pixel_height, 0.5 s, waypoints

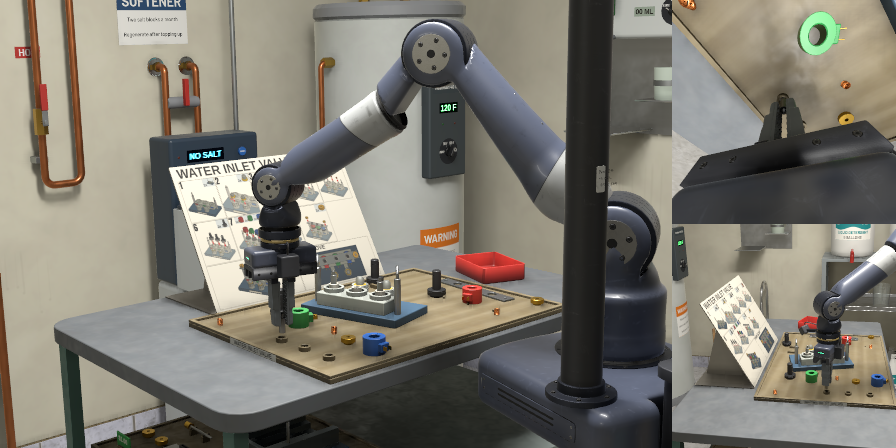R -99 451 1525, -1 100 0, 91 1 41, 10. Base. Camera 501, 0 19 98, 100 2 0

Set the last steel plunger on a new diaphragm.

R336267108500500500497
